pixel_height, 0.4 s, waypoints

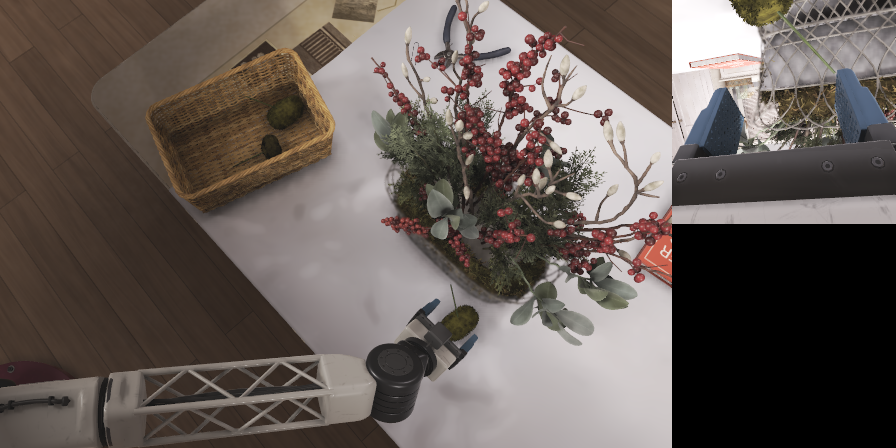R 154 1013 154, 61 56 56, -69 2 73, 80. Camera 1124, -5 94 33, 100 5 0

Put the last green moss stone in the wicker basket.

R439332079477496527500
